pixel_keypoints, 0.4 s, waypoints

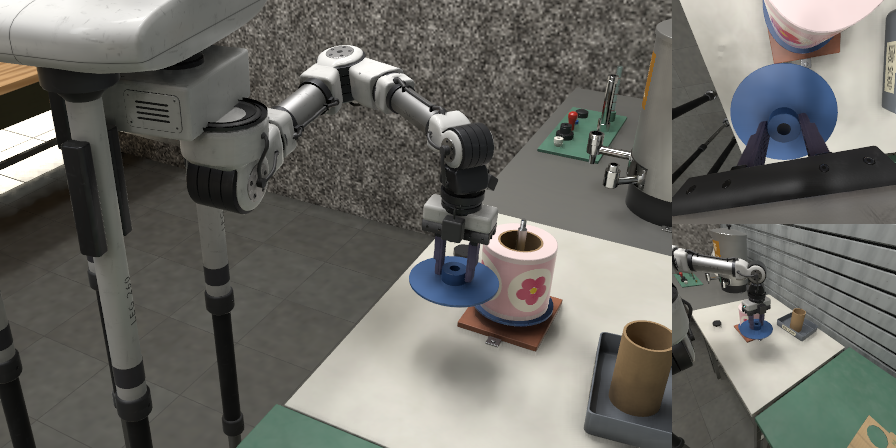R 198 76 1288, -1 87 49, 90 22 -37, 41. Base. Camera 867, 0 -87 -49

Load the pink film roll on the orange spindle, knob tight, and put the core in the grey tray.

R651390491628484490658494493 B500500500
